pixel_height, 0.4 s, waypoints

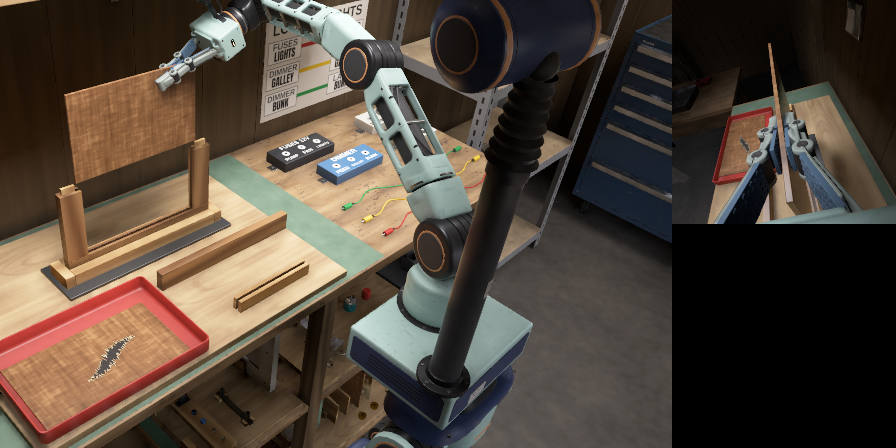R -270 613 1282, -61 42 -67, -74 0 68, 4. Base. Camera 1026, 7 58 81, 99 -12 0

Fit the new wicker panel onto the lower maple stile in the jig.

R163137278500502501496 B500500500
